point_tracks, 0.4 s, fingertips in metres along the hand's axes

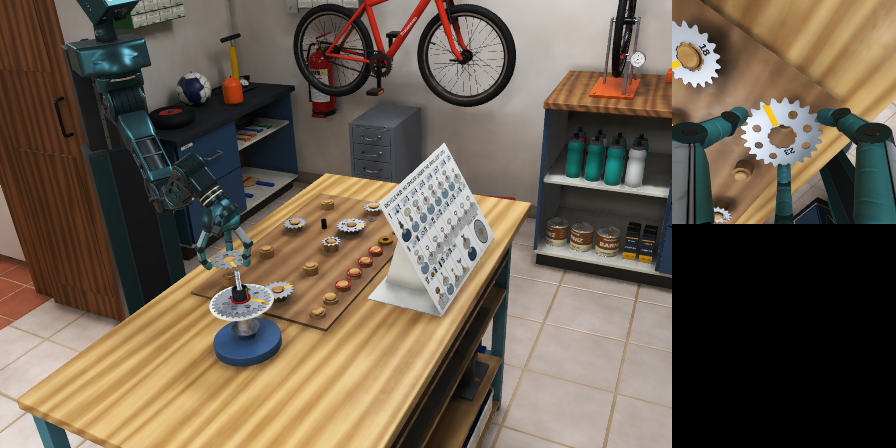R -274 85 1581, 7 89 44, -90 -14 41, 90, tips 0 -55 153, 45 26 152, -46 26 153. Base. Camera 849, -7 -89 -45
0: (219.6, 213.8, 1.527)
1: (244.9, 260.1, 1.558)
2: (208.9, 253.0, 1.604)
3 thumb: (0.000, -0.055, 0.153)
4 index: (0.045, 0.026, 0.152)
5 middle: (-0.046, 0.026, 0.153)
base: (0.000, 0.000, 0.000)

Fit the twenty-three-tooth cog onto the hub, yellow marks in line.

0: (219.6, 198.6, 1.492)
1: (245.2, 243.2, 1.537)
2: (208.5, 242.4, 1.554)
3 thumb: (0.000, -0.053, 0.153)
4 index: (0.039, 0.022, 0.152)
5 middle: (-0.039, 0.023, 0.153)
